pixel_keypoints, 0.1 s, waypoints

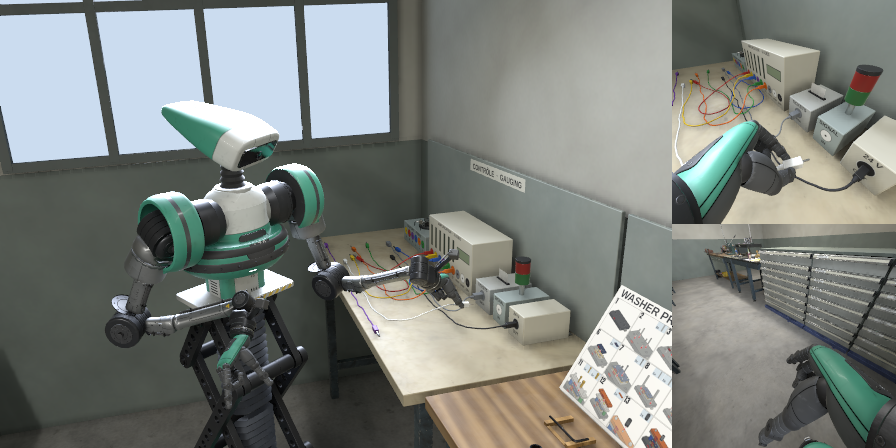R -204 394 1312, 46 87 -16, -71 25 -66, 72, tips 15 -12 123, 15 106 124, 6 43 74, -10 40 66, -22 39 60. L 369 234 1676, 62 76 20, -7 31 -95, 2, tips 16 -35 124, 16 -58 126, 7 -45 63, -10 -43 56, -22 -41 51. Base. Camera 850, -5 -95 -30

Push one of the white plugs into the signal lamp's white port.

R391680500427737498397762502t500500500i500500500m500500500r500500500l500500500 L606570504629613514628610508t501489497i502513496m500500500r500501501l501501501 B499500500
